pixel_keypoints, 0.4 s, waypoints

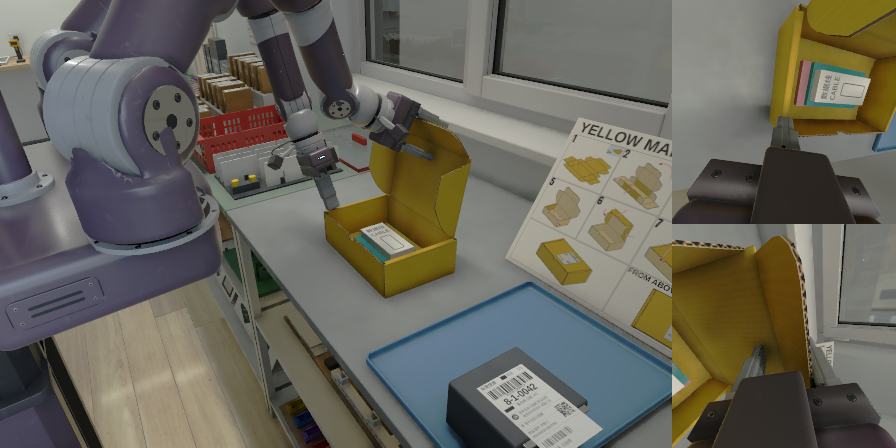R 188 -166 923, 83 24 50, 40 -89 -22, 56. L -10 -46 1032, 35 90 28, 37 14 -92, 0. Base. Camera 1323, -6 -88 -48

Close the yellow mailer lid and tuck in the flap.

R533268449559365444592301457 L475396502496473502493471502 B500500500
